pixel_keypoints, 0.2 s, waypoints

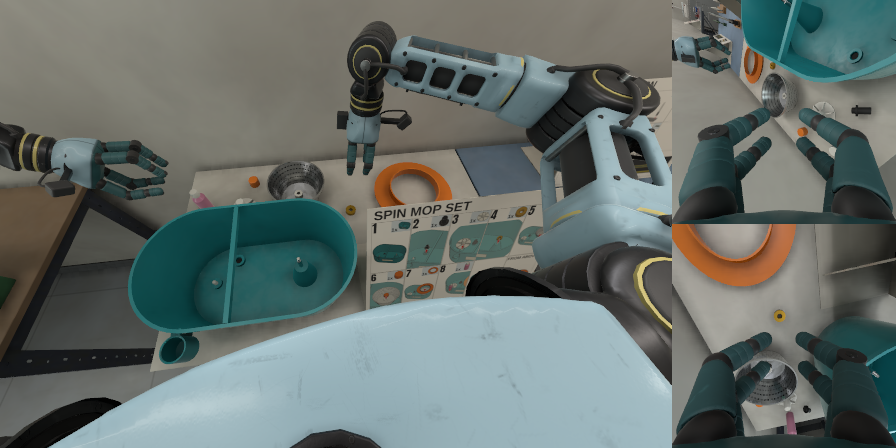R 53 -144 534, -2 55 84, -8 83 -55, 24, tips 19 -20 131, 19 20 131, -19 24 131, -19 -24 131. L -367 -98 460, 76 11 65, -53 68 50, 29, tips 19 23 131, 19 -22 131, -19 -22 131, -19 22 131. Base. Camera 612, 0 -48 -88

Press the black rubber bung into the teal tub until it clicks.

R527337502521398505521420497m500501500r500499500 L236424557320448531320418557t500500499i500501500m500501500r500500500 B500500499
